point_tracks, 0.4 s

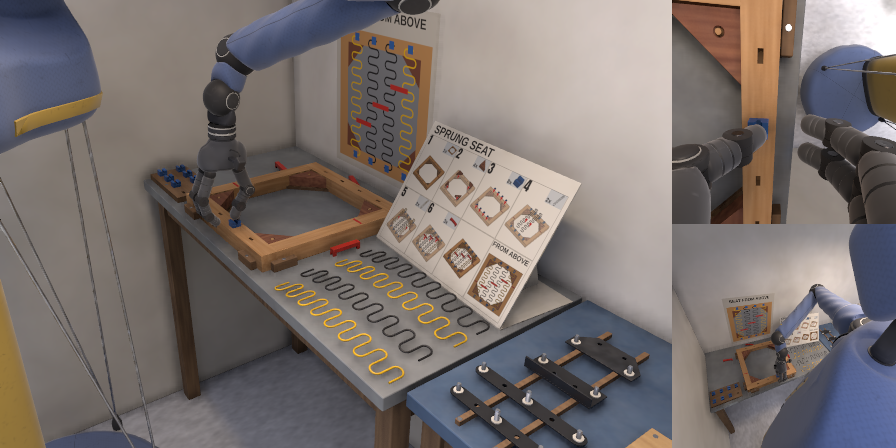R -255 -25 1424, -6 91 41, -82 19 -54, 32, tips 0 -29 178, 15 26 178, -15 25 178. Base. Camera 696, 0 -89 -45
0: (221.5, 161.8, 1.375)
1: (232.7, 210.0, 1.439)
2: (211.7, 214.2, 1.410)
3: (0.000, -0.029, 0.178)
4: (0.015, 0.026, 0.178)
5: (-0.015, 0.025, 0.178)
base: (0.000, 0.000, 0.000)

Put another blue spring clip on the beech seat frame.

0: (220.2, 151.8, 1.371)
1: (229.1, 201.1, 1.431)
2: (212.8, 204.2, 1.409)
3: (0.000, -0.022, 0.175)
4: (0.015, 0.022, 0.177)
5: (-0.015, 0.022, 0.177)
